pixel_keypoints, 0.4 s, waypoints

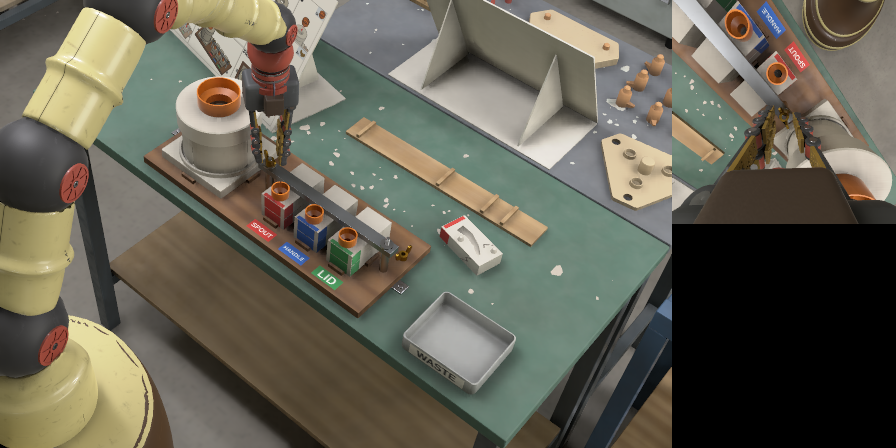R -120 -133 1729, -6 66 75, -98 12 -18, 29. Camera 1316, 6 -66 -75

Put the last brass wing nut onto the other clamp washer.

R462322479472389484449404477
